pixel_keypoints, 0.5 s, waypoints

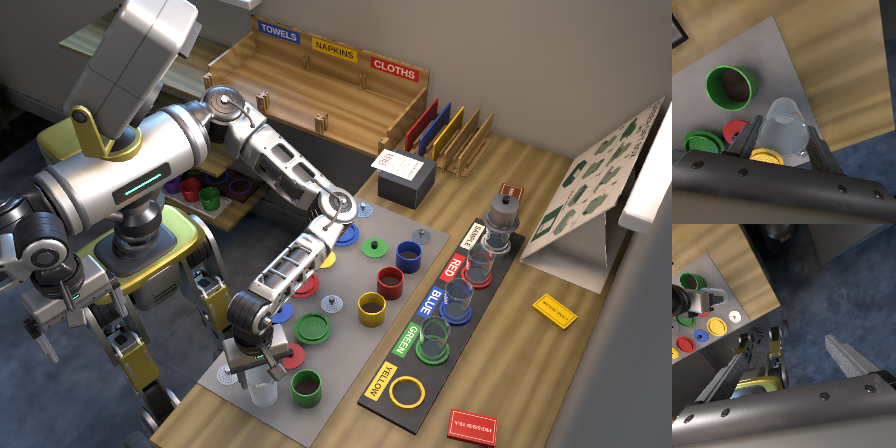R -388 166 1037, 2 69 73, -72 51 -47, 110. L -144 293 1282, 2 69 73, -94 26 -22, 59. Base. Camera 1209, -2 -69 -73

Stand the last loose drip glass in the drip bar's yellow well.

R228586500 L425643461413709464450691463 B500500500
